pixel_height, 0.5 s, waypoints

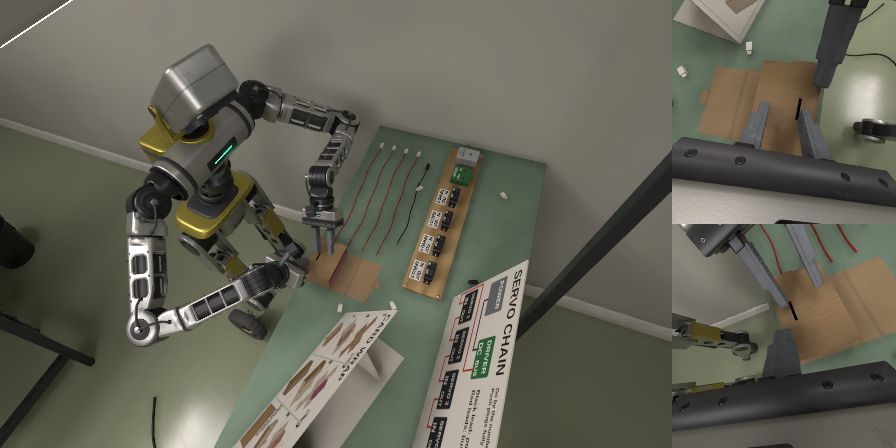R -159 953 521, 40 68 61, 84 0 -55, 0. L -102 947 559, -2 77 -64, -87 30 39, 36. Base. Camera 1015, -6 83 56, 100 7 0

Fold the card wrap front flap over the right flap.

R304263052500500500500 L334251085509500509516 B501500500
